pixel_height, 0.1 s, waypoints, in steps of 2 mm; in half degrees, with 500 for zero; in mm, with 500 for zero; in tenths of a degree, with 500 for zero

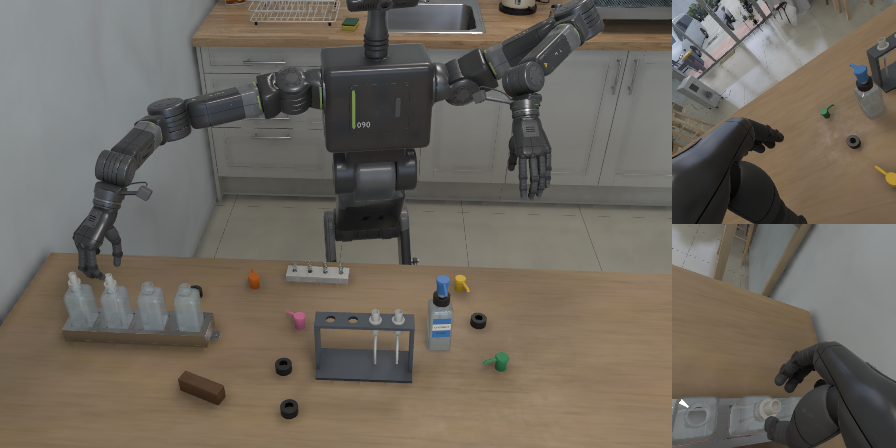R -527 947 1196, 6 100 -2, -55 1 -84, 35, tips 15 21 124, 24 72 125, 6 72 125, -10 41 65, -22 39 60. L 396 827 1339, 0 100 0, -8 0 100, 96, tips 15 12 123, 21 -106 124, 4 -106 125, -13 -107 122, -28 -104 102. Base. Camera 2014, -1 57 82, 100 2 0

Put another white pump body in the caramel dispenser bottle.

R160267543500500499501t500500500i500500500m500501500r500500499l500500500 L518178594500500500500 B500500500
